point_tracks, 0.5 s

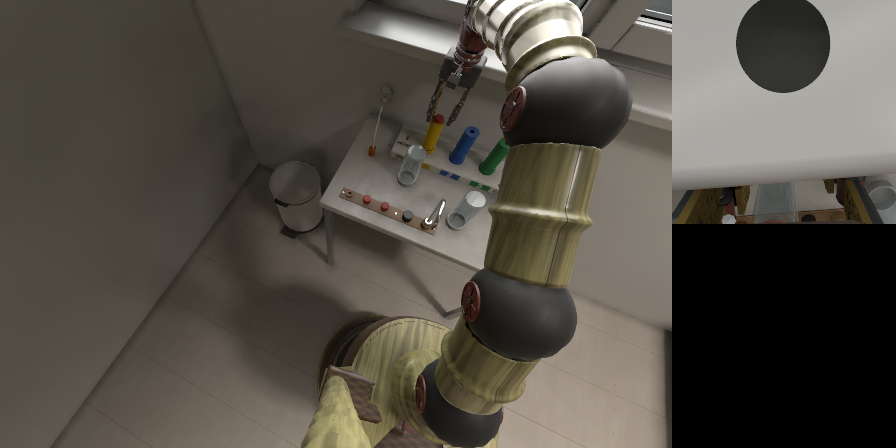R 310 -320 818, 0 43 90, 88 42 -20, 44. Base. Camera 1500, 0 -43 -90
0: (456.5, 77.6, 0.710)
1: (430.3, 110.6, 0.825)
2: (451.1, 118.0, 0.812)
base: (0.000, 0.000, 0.000)

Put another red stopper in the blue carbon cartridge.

0: (451.5, 78.4, 0.693)
1: (425.4, 112.0, 0.808)
2: (446.5, 119.7, 0.795)
